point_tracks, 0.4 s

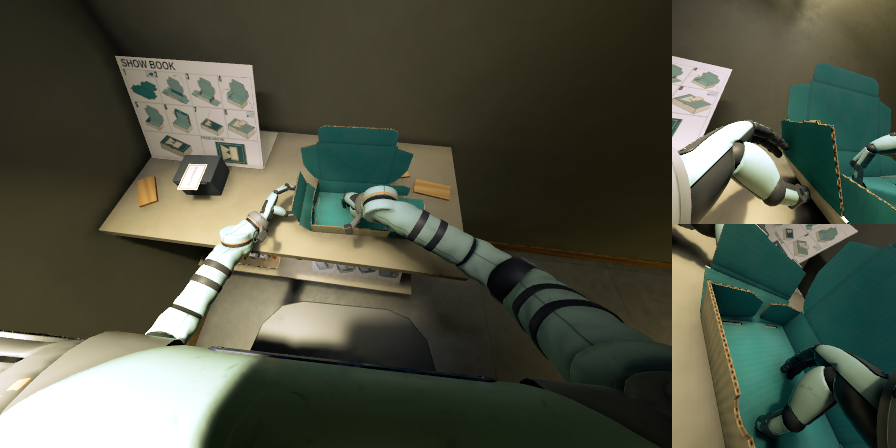R 46 -30 686, 1 47 88, -42 -80 43, 60, tips 12 3 104, 18 75 105, 3 75 104. L -113 -69 669, 88 -8 46, 11 99 -3, 50, tips 13 -8 104, 18 -71 105, 3 -71 105. Base. Head 6 56. Camera 603, -1 -48 -88
0: (352.5, 189.6, 0.581)
1: (356.1, 223.6, 0.669)
2: (344.3, 203.3, 0.704)
3: (0.012, 0.003, 0.104)
4: (0.018, 0.075, 0.105)
5: (0.003, 0.075, 0.104)
10: (255.2, 201.2, 0.613)
11: (298.5, 211.5, 0.668)
12: (296.1, 188.2, 0.670)
13: (0.013, -0.008, 0.104)
14: (0.018, -0.071, 0.105)
15: (0.003, -0.071, 0.105)
base: (0.000, 0.000, 0.000)
head: (0.097, 0.982)

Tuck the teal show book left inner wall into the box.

0: (352.5, 192.5, 0.591)
1: (356.1, 225.6, 0.680)
2: (344.7, 205.9, 0.714)
3: (0.012, 0.004, 0.104)
5: (0.004, 0.075, 0.105)
10: (259.9, 191.7, 0.615)
11: (301.3, 209.0, 0.664)
12: (303.8, 185.2, 0.659)
